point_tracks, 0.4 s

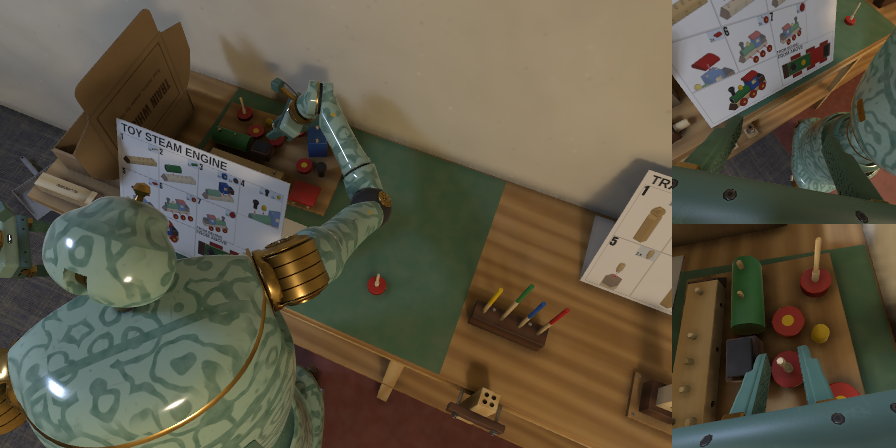R -162 -248 1336, -60 20 78, 28 -85 44, 30. L -534 51 1008, 68 10 73, 34 84 -43, 84. Base. Camera 1131, -1 -46 -89
0: (298.1, 111.8, 1.243)
1: (270.2, 136.1, 1.325)
2: (276.5, 121.4, 1.347)
10: (-4.1, 244.4, 0.921)
11: (69.1, 271.7, 0.986)
12: (63.4, 226.8, 1.031)
base: (0.000, 0.000, 0.000)

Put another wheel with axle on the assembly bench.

0: (298.3, 111.5, 1.243)
1: (272.3, 131.4, 1.331)
2: (274.8, 125.4, 1.340)
10: (-4.0, 244.4, 0.921)
11: (69.2, 271.8, 0.986)
12: (63.4, 226.8, 1.031)
